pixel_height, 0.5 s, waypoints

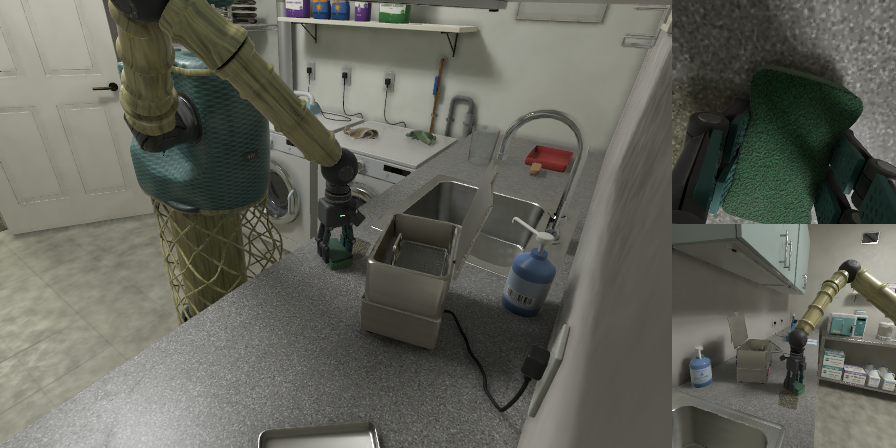R 14 546 805, -2 100 0, -89 -1 -45, 52. Camera 572, 2 50 86, 100 -3 0

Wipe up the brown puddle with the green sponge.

R357243022500500500498
